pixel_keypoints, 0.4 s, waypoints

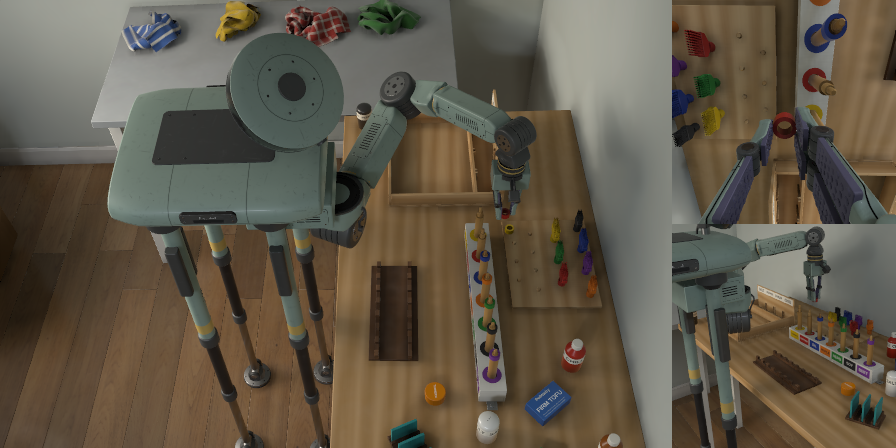R 414 -39 1911, 8 63 77, -100 2 9, 22. Base. Camera 1680, -7 -63 -77

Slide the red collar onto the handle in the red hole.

R651442495654492495640492495 B500500500
